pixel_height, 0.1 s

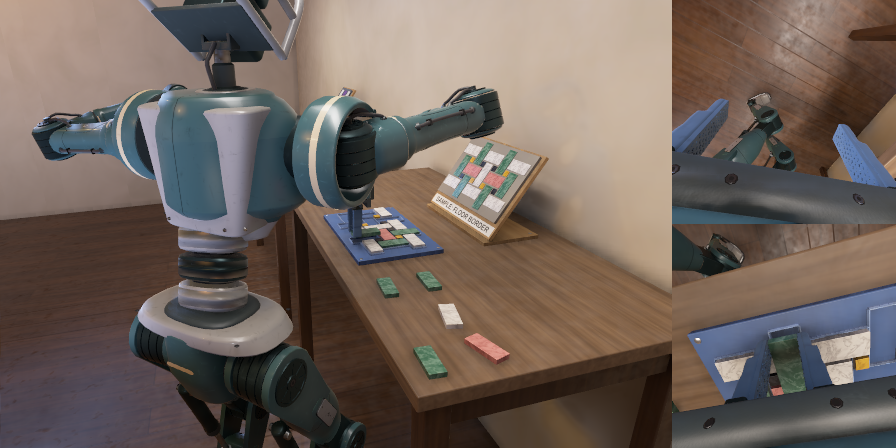R 35 439 1097, 0 100 0, -26 0 97, 29. L -420 333 1281, 0 100 0, 86 0 50, 110. Base. Camera 485, -1 36 93, 100 3 0

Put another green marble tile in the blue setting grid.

R353229045501499500472 L187173151 B500500500
